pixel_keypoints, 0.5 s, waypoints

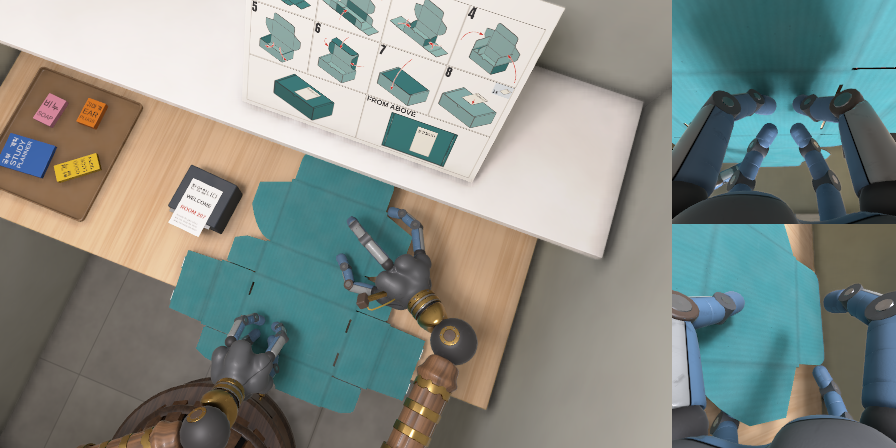R 69 29 1041, -50 -64 59, 74 -66 -9, 124, tips 0 -72 179, 72 0 179, 0 72 179, -72 0 179. L -154 236 1074, 23 -40 89, -86 35 38, 34, tips 0 28 180, 26 0 179, 0 -25 179, -25 0 179. Base. Camera 1134, 0 -22 -97

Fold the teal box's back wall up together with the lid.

R561589482503565490553489472t500500500i500500500m500500500r500500499 L416684524430632516447624516t500498499i500500501m500500500r500500500 B500500501
